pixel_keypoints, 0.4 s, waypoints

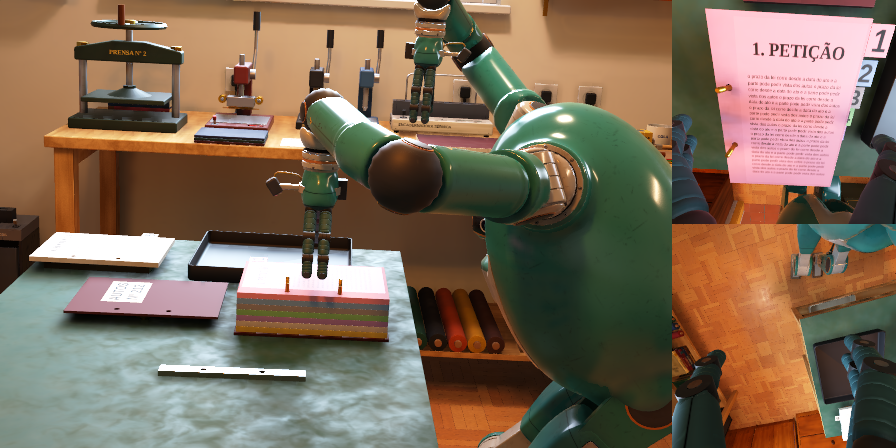R 177 -226 1936, -5 97 25, -22 23 -95, 126, tips 0 -75 146, 12 74 147, -12 74 147. L -32 57 1524, -6 97 24, 0 -24 97, 126, tips 0 98 129, 12 -97 132, -12 -97 132. Base. Camera 538, 5 -97 -25

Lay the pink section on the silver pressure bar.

R591240500 L481478506478566506476609507t500500500i500499500m500500500
